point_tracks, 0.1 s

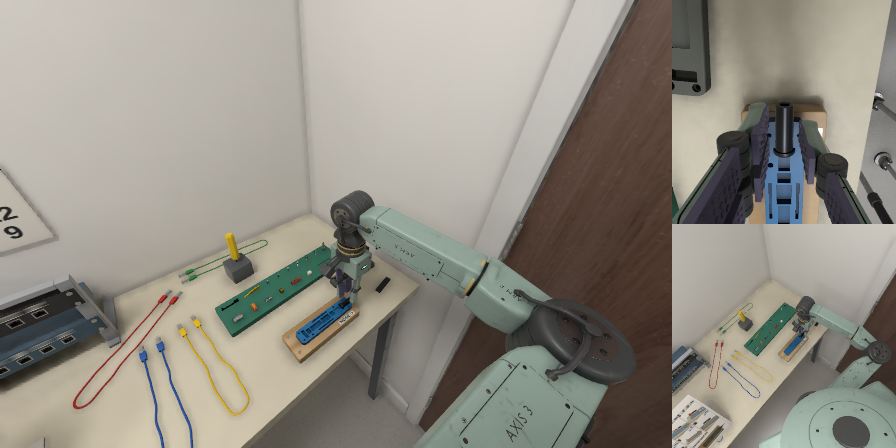R 33 176 637, 0 82 57, 66 43 -61, 22. Base. Camera 566, 0 -82 -57
0: (349.6, 256.5, 0.569)
1: (342.4, 286.5, 0.650)
2: (353.8, 296.2, 0.624)
base: (0.000, 0.000, 0.000)

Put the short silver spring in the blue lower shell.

0: (336.6, 248.9, 0.556)
1: (330.9, 280.4, 0.637)
2: (342.1, 290.1, 0.611)
